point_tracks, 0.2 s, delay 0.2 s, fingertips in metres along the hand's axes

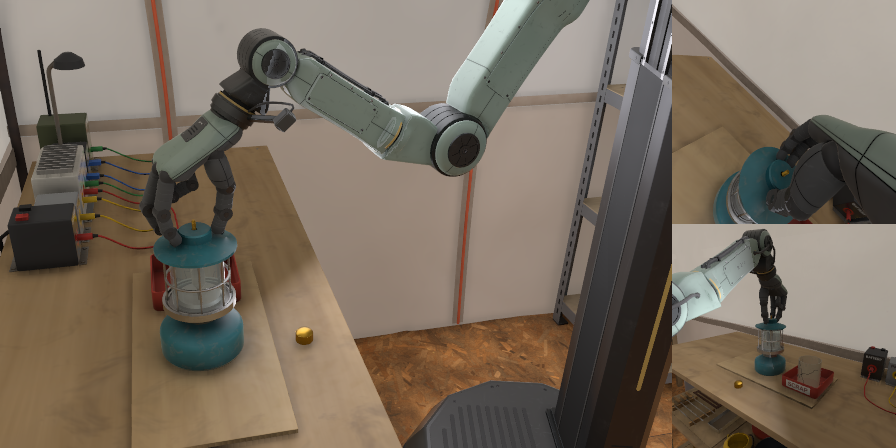R -203 5 1011, -2 89 46, -91 17 -38, 46, tips 20 23 149, 31 88 150, 8 88 150, -14 51 68. Base. Camera 698, 2 -89 -46
0: (187.4, 148.2, 0.956)
1: (215.8, 222.2, 1.024)
2: (170.9, 230.3, 0.999)
3 thumb: (0.020, 0.023, 0.149)
4 index: (0.031, 0.088, 0.150)
5 middle: (0.008, 0.088, 0.150)
6 ring: (-0.014, 0.051, 0.068)
base: (0.000, 0.000, 0.000)

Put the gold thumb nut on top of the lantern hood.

0: (187.4, 148.0, 0.956)
1: (219.5, 221.5, 1.026)
2: (167.0, 230.8, 0.997)
3 thumb: (0.020, 0.018, 0.149)
4 index: (0.031, 0.094, 0.150)
5 middle: (0.008, 0.093, 0.150)
6 ring: (-0.014, 0.049, 0.078)
